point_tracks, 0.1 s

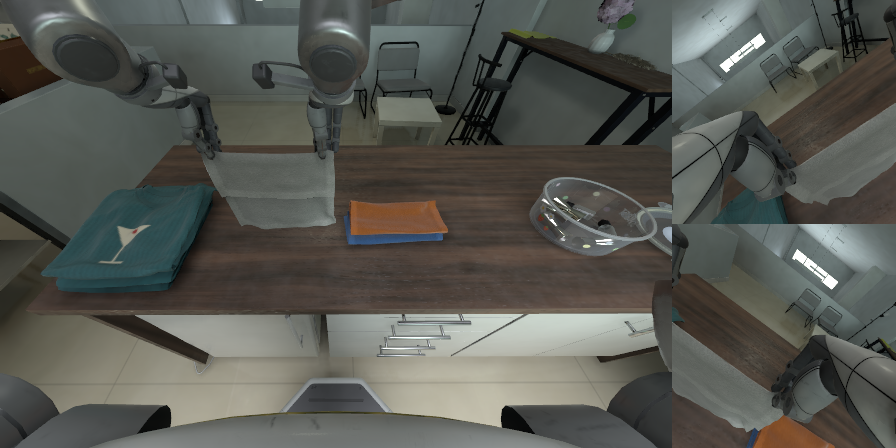R -29 -158 464, -3 63 77, -4 -77 63, 0, tips 16 36 134, 25 51 135, 5 51 136, -11 51 131. L -256 -157 465, 3 63 77, -2 77 -63, 0, tips 16 -35 133, 24 -50 134, 5 -51 135, -11 -51 131. Base. Head 0 49. Camera 1380, 0 -66 -75
0: (320.1, 82.1, 0.372)
1: (321.2, 149.7, 0.458)
2: (321.2, 144.3, 0.471)
3: (0.016, 0.036, 0.134)
4: (0.025, 0.051, 0.135)
5: (0.005, 0.051, 0.136)
6: (-0.011, 0.051, 0.131)
10: (178.4, 82.6, 0.373)
11: (209.8, 150.0, 0.459)
12: (213.4, 144.6, 0.472)
13: (0.016, -0.035, 0.133)
14: (0.024, -0.050, 0.134)
15: (0.005, -0.051, 0.135)
16: (-0.011, -0.051, 0.131)
base: (0.000, 0.000, 0.000)
head: (0.001, 0.849)

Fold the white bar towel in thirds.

0: (329.5, 69.9, 0.352)
1: (328.9, 143.0, 0.438)
2: (328.6, 137.5, 0.451)
3: (0.021, 0.076, 0.114)
4: (0.018, 0.029, 0.123)
5: (0.005, 0.038, 0.128)
6: (-0.011, 0.052, 0.131)
10: (180.2, 70.7, 0.353)
11: (212.5, 143.4, 0.440)
12: (216.1, 137.9, 0.452)
13: (0.021, -0.074, 0.114)
14: (0.018, -0.029, 0.122)
15: (0.005, -0.039, 0.128)
16: (-0.011, -0.051, 0.132)
head: (0.002, 0.849)
